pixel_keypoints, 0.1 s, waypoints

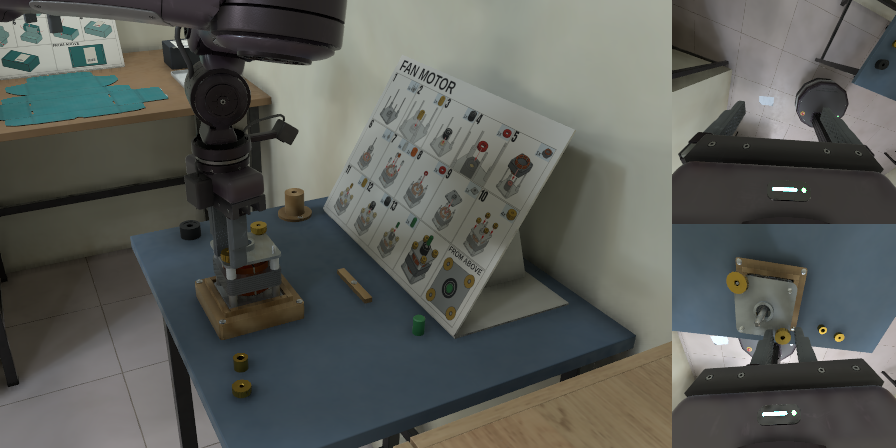R -135 35 883, 0 89 46, 62 36 -70, 30. L -515 -357 1213, 0 89 45, 65 34 -67, 110. Base. Camera 546, 0 -89 -46

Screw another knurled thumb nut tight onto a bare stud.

R387408500385528498403549502 L194112501222204501194188501 B500500500
